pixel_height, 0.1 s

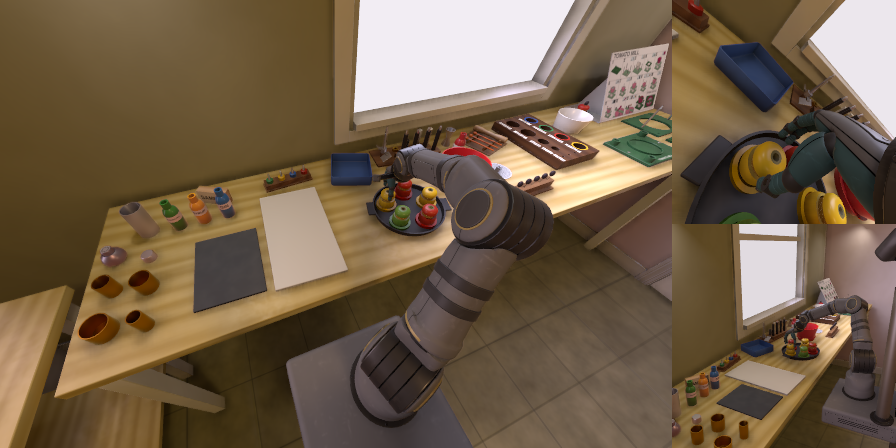R 172 538 612, 0 100 0, 2 0 100, 58, tips 13 4 104, 20 75 106, 6 75 105. Base. Camera 613, 0 76 65, 100 0 0

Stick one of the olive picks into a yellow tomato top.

R390180111500500500501t500499500i500500500m500500500 B500500500
